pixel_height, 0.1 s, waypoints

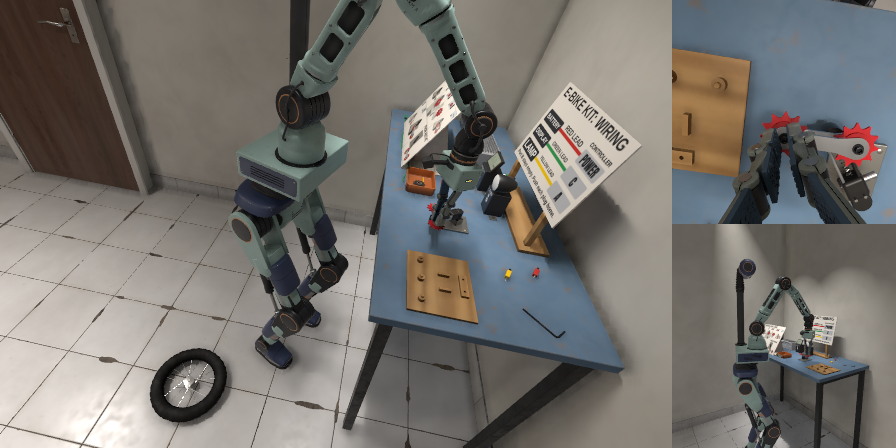R 345 561 695, 0 100 0, -25 0 97, 10. Base. Camera 662, 7 66 75, 99 -11 0

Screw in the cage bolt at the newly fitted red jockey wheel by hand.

R439216101499611499490 B500500500
